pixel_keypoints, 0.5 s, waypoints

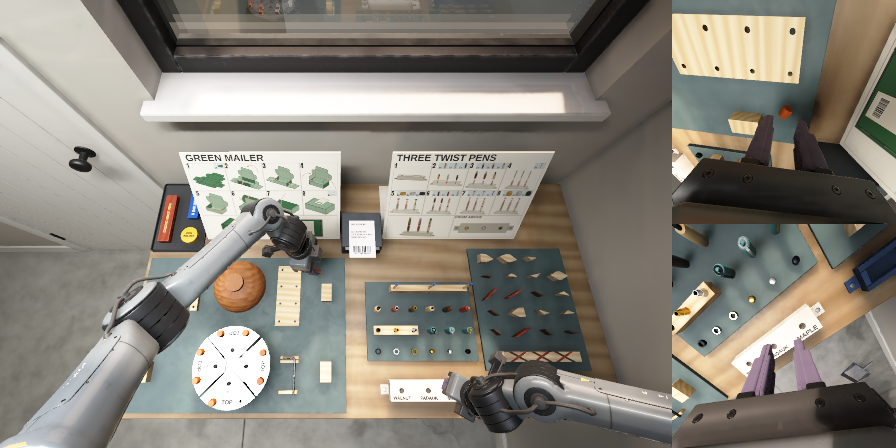R 280 391 741, 0 36 93, 89 43 -17, 27. L -63 120 903, 22 47 85, 15 -88 45, 29. Base. Head 0 69. Camera 1813, 0 -36 -93

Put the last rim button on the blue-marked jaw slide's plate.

R637755500 L460535518481552507472573514 B500500500
